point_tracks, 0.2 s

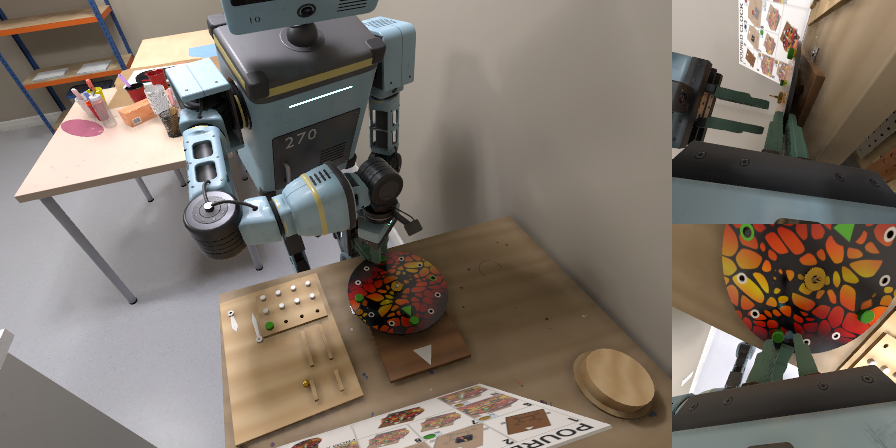R 101 67 810, 9 72 68, -50 63 -60, 27. L 83 83 848, 44 60 -67, 7 72 69, 6. Base. Camera 685, -8 -72 -69
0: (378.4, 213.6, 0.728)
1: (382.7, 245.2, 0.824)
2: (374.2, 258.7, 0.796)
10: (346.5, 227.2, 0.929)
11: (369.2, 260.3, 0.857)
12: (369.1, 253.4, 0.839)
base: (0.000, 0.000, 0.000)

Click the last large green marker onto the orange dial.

0: (360.7, 218.7, 0.708)
1: (368.1, 250.9, 0.803)
2: (356.8, 264.0, 0.777)
10: (346.4, 227.4, 0.929)
11: (369.1, 259.8, 0.856)
12: (369.2, 254.4, 0.842)
